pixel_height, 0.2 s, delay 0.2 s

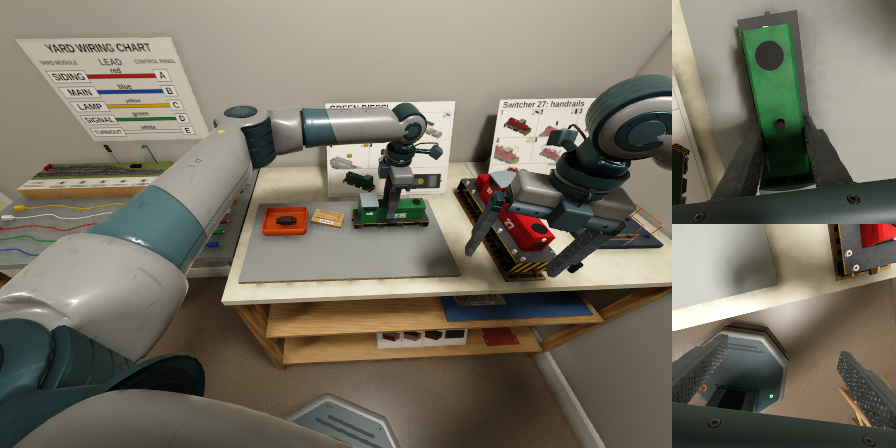R 324 371 262, 0 100 0, 94 0 -33, 128. L 155 497 527, 0 100 0, 5 0 -100, 41. Camera 564, 0 73 68, 100 0 0

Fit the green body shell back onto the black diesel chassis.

R510257192 L387208067500500500535
